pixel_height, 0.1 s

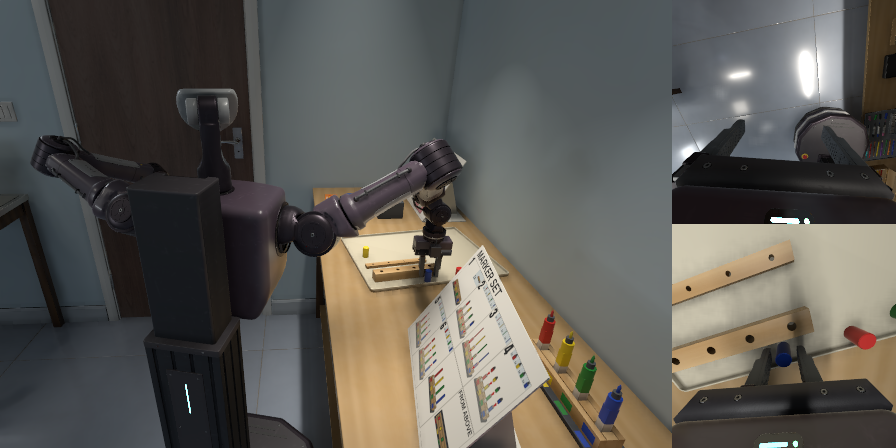R 309 673 1129, 0 100 0, 100 0 3, 36. L -574 703 1275, 0 100 0, 99 0 -17, 110. Base. Camera 706, 1 41 91, 100 -2 0

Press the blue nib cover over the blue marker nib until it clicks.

R428272034500500500476 L165252003
